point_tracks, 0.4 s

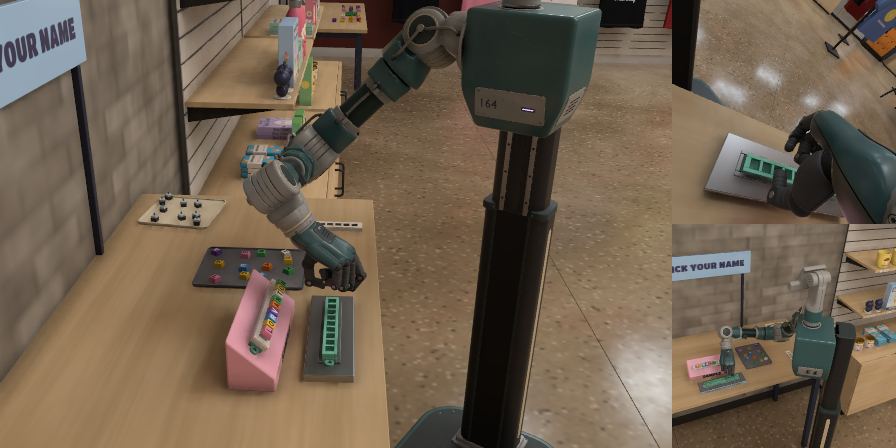R -5 120 1239, -1 90 43, 97 11 -21, 14, tips 18 26 107, 17 67 108, 6 44 74, -10 41 66, -22 39 60. Base. Camera 678, 2 -91 -41
0: (332.7, 229.9, 1.187)
1: (322.7, 289.5, 1.242)
2: (341.6, 292.1, 1.235)
3: (0.018, 0.026, 0.107)
4: (0.017, 0.067, 0.108)
5: (0.006, 0.044, 0.074)
6: (-0.010, 0.041, 0.066)
7: (-0.022, 0.039, 0.060)
base: (0.000, 0.000, 0.000)

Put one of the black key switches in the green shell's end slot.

0: (325.2, 204.5, 1.284)
1: (319.2, 259.5, 1.345)
2: (332.2, 265.3, 1.324)
7: (-0.021, 0.039, 0.059)
base: (0.000, 0.000, -0.001)
